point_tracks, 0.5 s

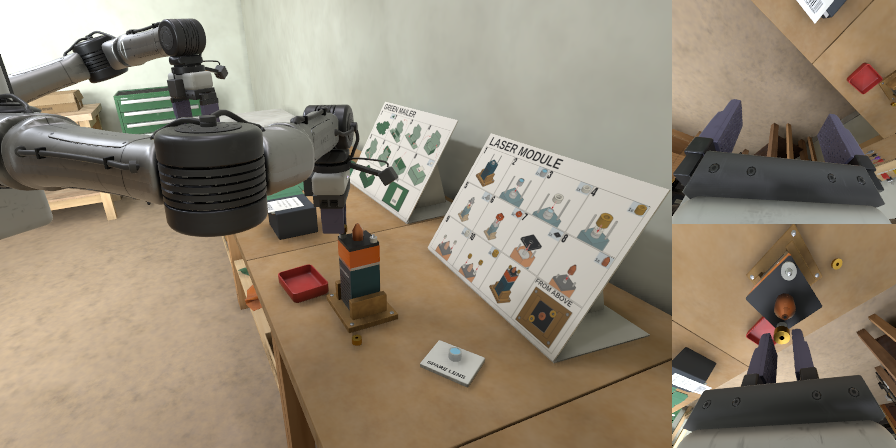R -3 -2 788, 5 91 40, -13 41 -90, 22. L -314 -235 988, 6 91 40, 77 21 -60, 94. Base. Camera 495, -6 -91 -40
0: (329.6, 157.5, 0.739)
1: (335.1, 217.5, 0.807)
2: (331.9, 227.0, 0.769)
10: (186.3, 63.1, 0.940)
11: (211.9, 121.1, 0.954)
12: (182.5, 117.5, 1.022)
base: (0.000, 0.000, 0.000)

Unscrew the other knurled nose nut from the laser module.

0: (335.2, 155.2, 0.749)
1: (349.8, 217.1, 0.803)
2: (328.0, 221.0, 0.793)
10: (186.2, 62.8, 0.939)
11: (211.8, 120.8, 0.954)
12: (182.4, 117.2, 1.022)
